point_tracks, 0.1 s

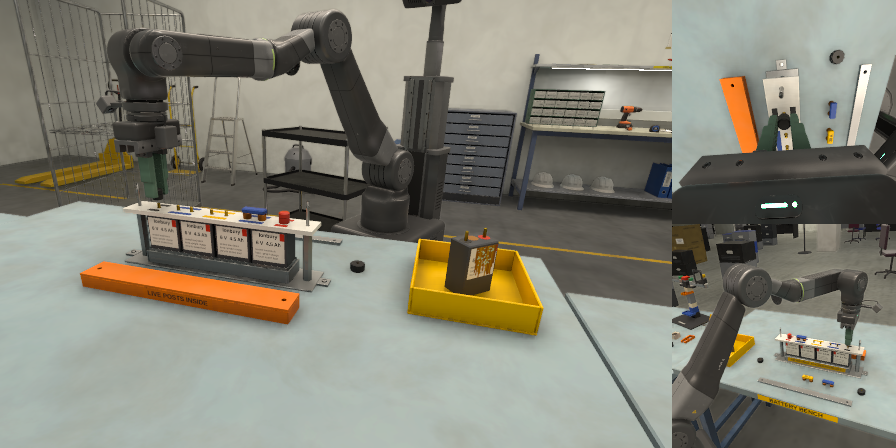R -326 -64 691, -3 94 33, 25 -31 92, 17. Base. Camera 321, 3 -94 -33
0: (146.5, 119.8, 0.651)
1: (148.1, 190.5, 0.673)
2: (162.2, 185.7, 0.708)
base: (0.000, 0.000, 0.000)

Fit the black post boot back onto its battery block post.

0: (147.1, 123.0, 0.653)
1: (152.1, 192.2, 0.683)
2: (159.8, 189.6, 0.702)
